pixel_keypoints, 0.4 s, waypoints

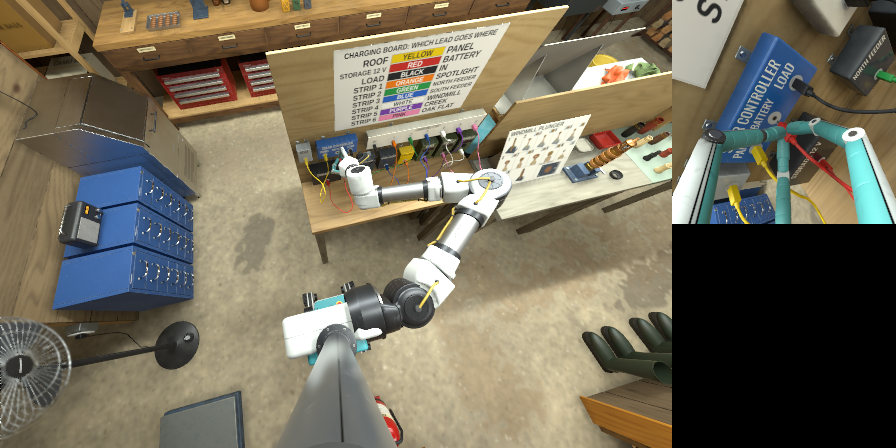R 18 -286 975, -21 -49 85, 16 84 53, 4, tips 0 -4 197, 10 4 198, -10 5 198. Base. Camera 1047, 0 -37 -93

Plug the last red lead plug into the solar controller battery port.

R509410508502391503502405510t500502500i471495487m528494488 B500500500
